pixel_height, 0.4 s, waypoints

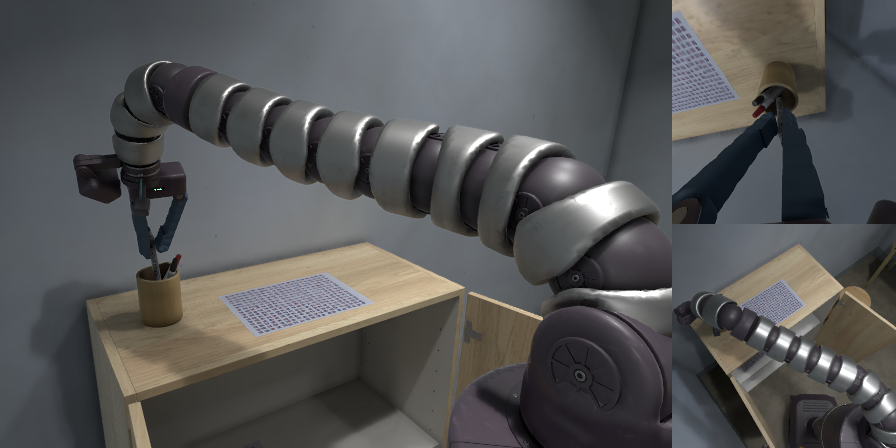R -360 330 884, -14 92 37, -88 5 -47, 11. Camera 488, 1 29 96, 100 -3 0

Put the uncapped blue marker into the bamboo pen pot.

R151263124500500499489
